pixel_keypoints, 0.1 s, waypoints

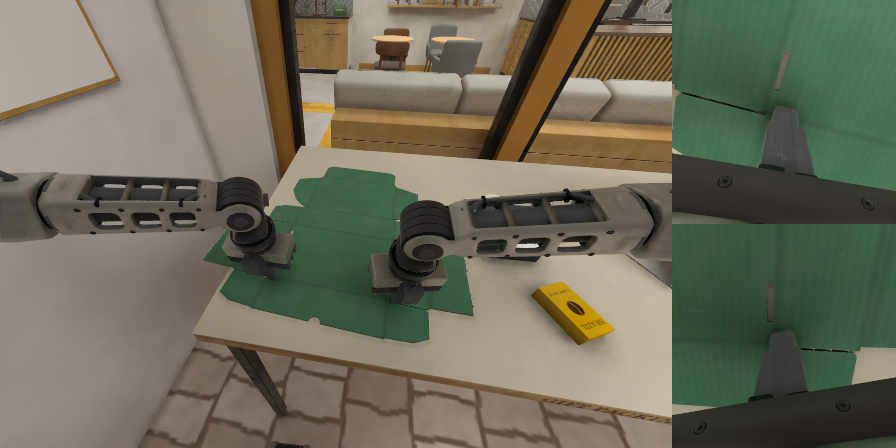R 110 138 480, -1 62 79, 100 -2 3, 0. L -129 102 519, 3 62 78, 98 12 -13, 0. Base. Head 5 43. Camera 444, 0 -73 -68

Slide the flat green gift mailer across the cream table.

R578573484556619483566618486 L418551447439599455429598453 B500500500 E495497
